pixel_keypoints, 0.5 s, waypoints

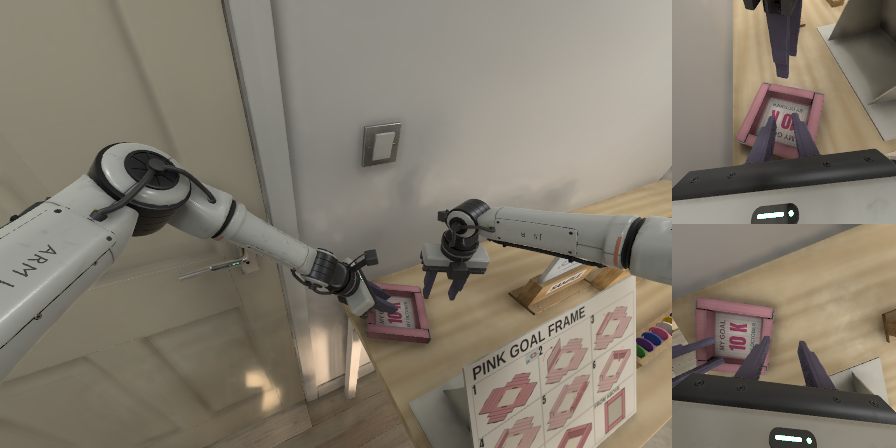R 269 181 629, 6 74 67, 99 3 -12, 53. L 136 205 625, 65 46 60, 30 57 -76, 30. Base. Camera 607, 0 -80 -60

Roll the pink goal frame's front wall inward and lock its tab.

R634536457601582464638585460 L519586396558635378541589437 B500500500
